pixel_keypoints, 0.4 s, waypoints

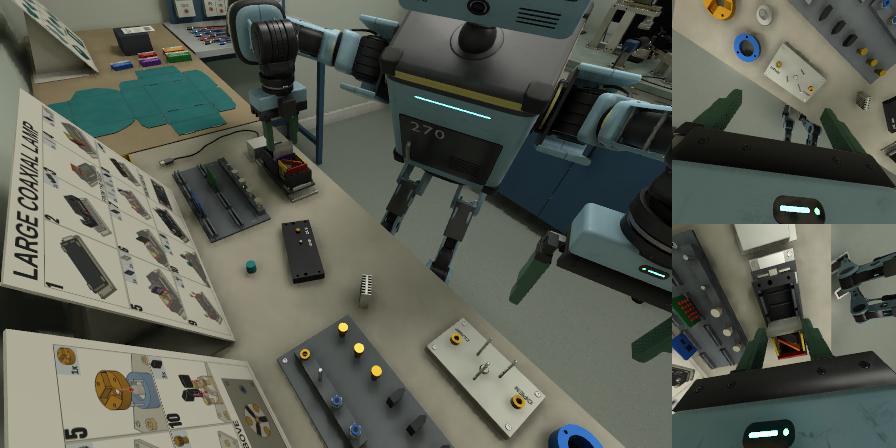R -124 -190 753, -4 71 70, 81 -38 44, 49. L 257 100 347, -5 71 70, -85 -40 34, 110. Base. Camera 1349, 6 -71 -70

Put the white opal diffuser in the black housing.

R442315525435395526457383519 L825527499676597500811688501 B500500500
